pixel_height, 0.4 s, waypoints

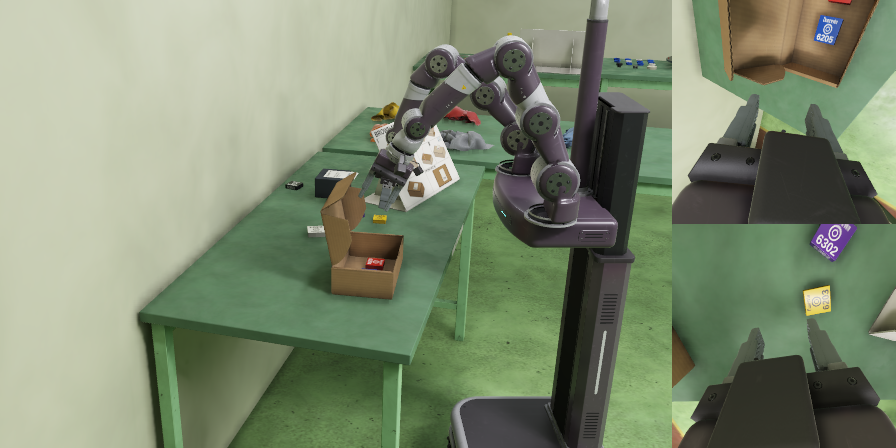R 158 871 2314, -17 99 2, 16 1 99, 59. L 101 684 1835, -42 90 8, 88 43 -17, 63. Base. Camera 965, 0 38 93, 100 0 0

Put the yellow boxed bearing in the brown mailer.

R379195087501499500500 L374198282 B499500500
